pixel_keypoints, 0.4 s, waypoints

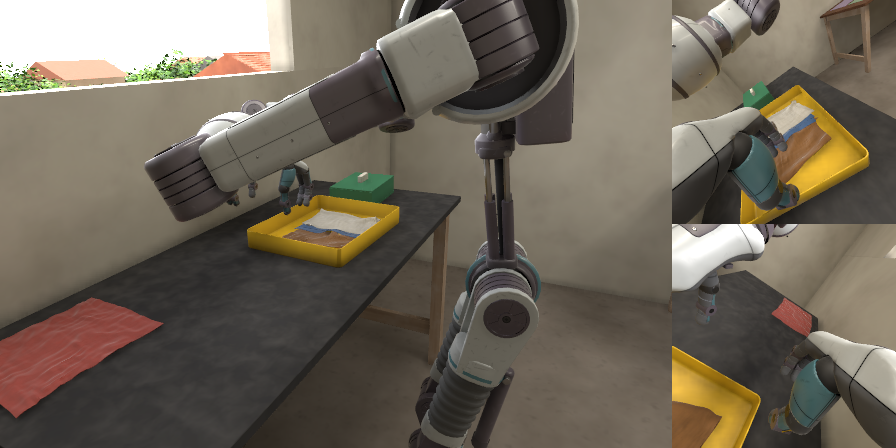R -284 -86 1415, 4 94 34, -51 31 -80, 61, tips 21 17 153, 30 99 155, 6 99 155. L -114 -57 1320, 4 94 35, -51 32 -80, 61, tips 21 -18 153, 30 -99 155, 5 -99 155. Base. Camera 565, -3 -94 -35

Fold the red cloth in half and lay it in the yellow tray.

R372412460387466465366479457t500498500i500503500m500503500 L425423456419494454439479462t500503500i500498500m500497500 B500500500
